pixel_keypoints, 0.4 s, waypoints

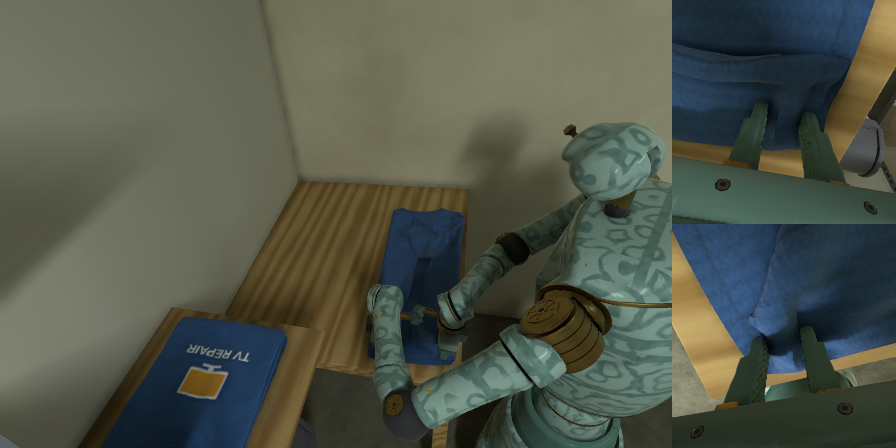R 295 341 1135, 6 70 71, 26 -70 67, 29. L 128 339 1169, 3 72 69, -25 67 -69, 29. Base. Camera 1042, -12 -76 -64

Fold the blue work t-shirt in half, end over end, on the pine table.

R612649505606693507607674502 L546642505544687507546669502 B500500500
